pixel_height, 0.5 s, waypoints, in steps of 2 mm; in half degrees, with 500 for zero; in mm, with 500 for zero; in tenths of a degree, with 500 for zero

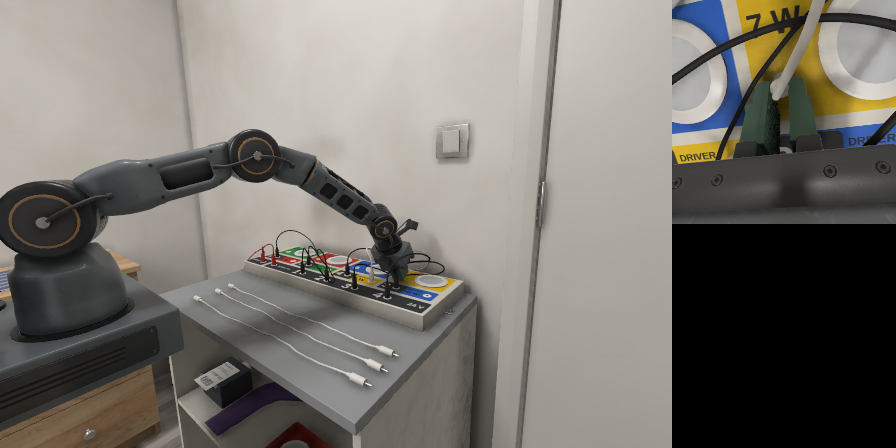R 168 297 826, 35 85 41, 76 0 -65, 12. Base. Camera 1140, -1 18 98, 100 3 0

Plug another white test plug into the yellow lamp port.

R398271422500501500510 B500500500
